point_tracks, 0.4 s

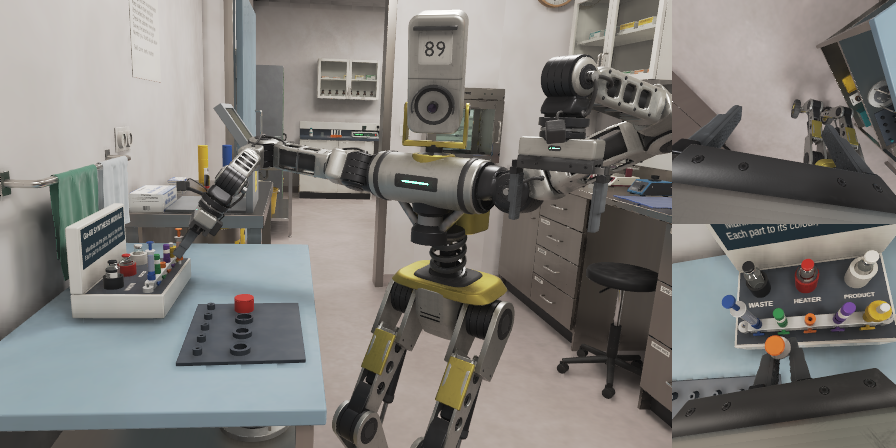R -373 65 1247, -59 80 4, -23 -21 95, 14. L 333 -10 805, -3 98 21, -74 -16 66, 110. Base. Camera 1268, 3 -98 -21
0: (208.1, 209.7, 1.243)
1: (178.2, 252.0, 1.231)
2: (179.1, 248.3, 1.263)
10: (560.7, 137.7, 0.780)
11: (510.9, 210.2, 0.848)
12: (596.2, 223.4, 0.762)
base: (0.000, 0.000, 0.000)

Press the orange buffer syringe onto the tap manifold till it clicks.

0: (189.1, 201.2, 1.266)
1: (159.7, 241.2, 1.267)
2: (161.2, 239.2, 1.286)
10: (560.8, 137.4, 0.780)
11: (511.0, 210.0, 0.848)
12: (596.3, 223.1, 0.762)
